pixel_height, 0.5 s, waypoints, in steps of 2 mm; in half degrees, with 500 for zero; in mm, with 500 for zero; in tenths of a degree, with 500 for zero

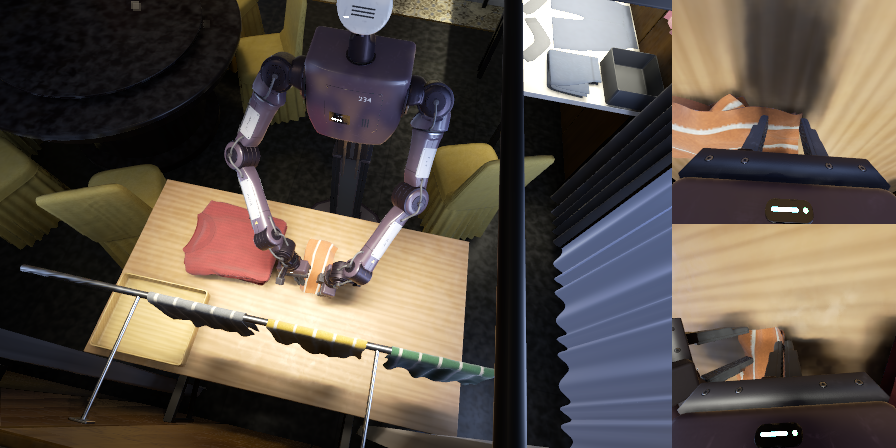R -72 1426 472, 24 94 -23, -94 29 19, 3. L 6 1441 457, -30 95 7, -21 0 -98, 44. Base. Camera 2265, 4 89 45, 100 -4 0

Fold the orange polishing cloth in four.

R300281420500500500503 L321287406499500500497 B500500500
